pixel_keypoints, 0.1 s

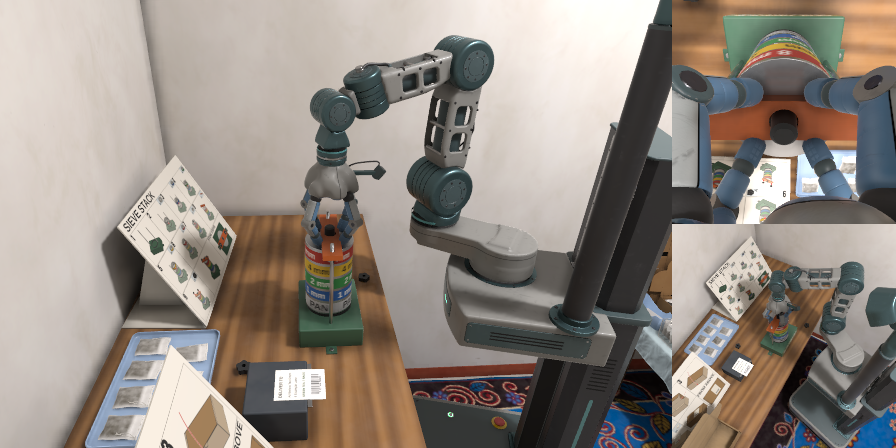R -12 16 1007, -2 88 47, -65 35 -67, 55, tips 0 -36 156, 36 0 156, 0 38 156, -38 0 156. Base. Camera 1529, 2 -88 -47

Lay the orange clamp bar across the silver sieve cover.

R494433501506501502481520498t500497500i503500500m500503500r497500500 B500500500
